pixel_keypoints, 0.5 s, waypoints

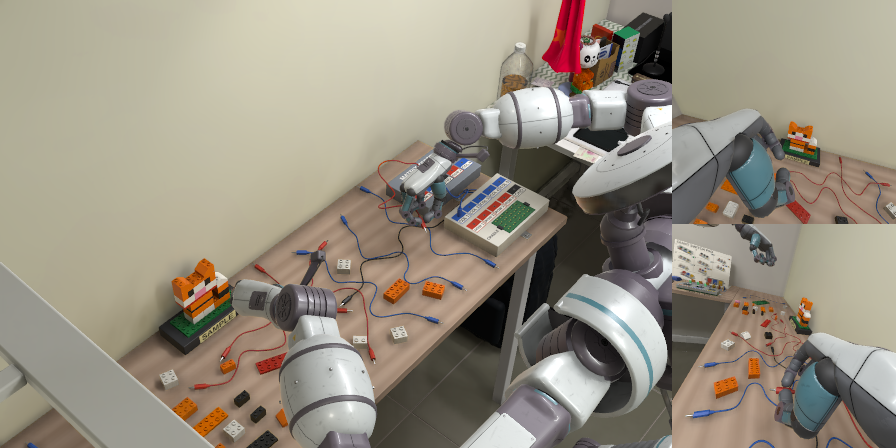R 207 -2 2127, 1 91 42, -93 17 -34, 0, tips 24 44 133, 28 70 136, 9 56 79. L -133 155 1718, 12 21 97, 98 13 -16, 6, tips 24 -39 133, 26 -77 135, 9 -54 92. Camera 1560, -1 -73 -68

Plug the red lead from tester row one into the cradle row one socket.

R628409470612455491604459488t501510495i501491495m500500500 L419604500437618500428615500t500500500i500500500m500500500
